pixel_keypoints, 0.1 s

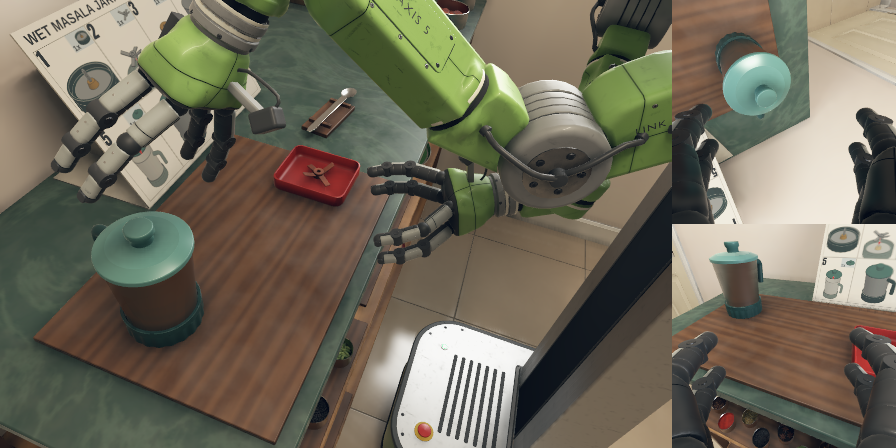R 64 -16 667, -98 15 13, -1 -72 70, 118, tips 18 -67 147, 18 67 147, -18 67 147, -18 -66 147. L -181 -56 461, -58 68 45, -44 20 -88, 126, tips 18 73 147, 18 -73 147, -18 -72 147, -18 73 147. Base. Camera 568, 7 -70 -71

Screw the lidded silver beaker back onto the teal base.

R630461500548538498540432503t500500500i500500500m500499500r500500500 L371257501244421496364402499t500499500i500500500m500500500 B500500500
